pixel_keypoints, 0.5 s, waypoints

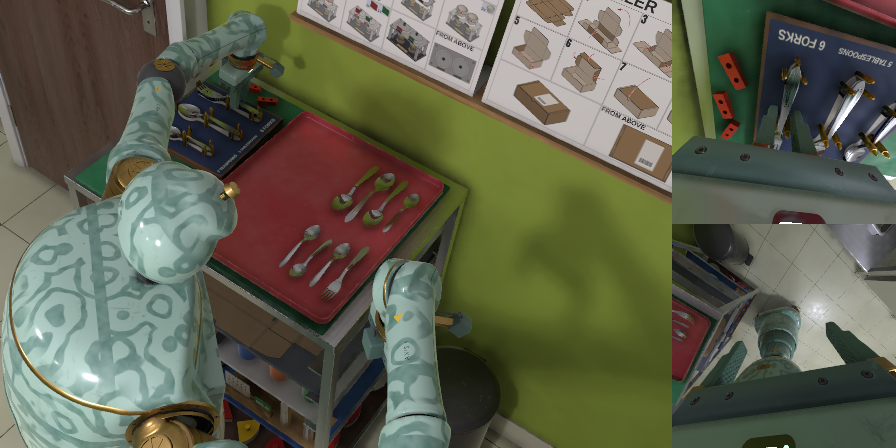R 78 222 1240, -7 65 75, 26 74 -62, 110. L -229 -292 1964, -16 60 79, -54 61 -58, 20. Base. Camera 2225, 7 -65 -75

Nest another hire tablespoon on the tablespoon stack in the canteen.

R561654500 L406245490398310490408296491 B500500500
